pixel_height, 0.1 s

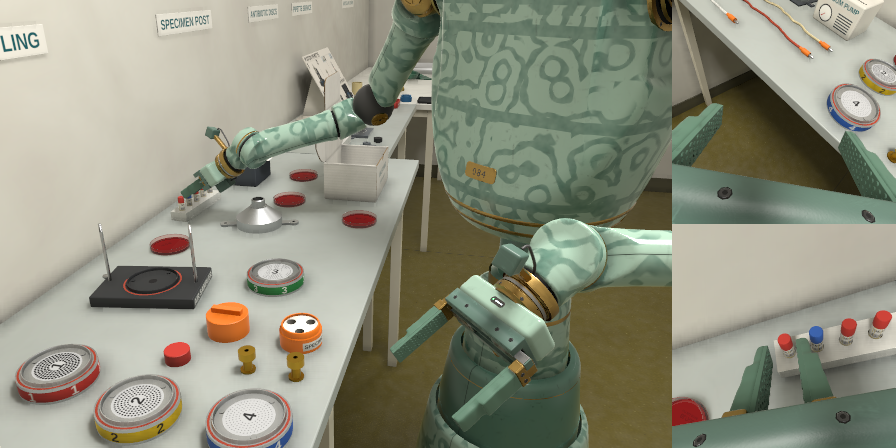R -356 446 1274, -78 57 25, 32 2 95, 24. L 98 386 484, -77 52 -36, -42 -1 91, 110. Base. Camera 523, 0 39 92, 100 1 0

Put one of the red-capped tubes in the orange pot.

R184195061500500500500 L431379136 B500500500
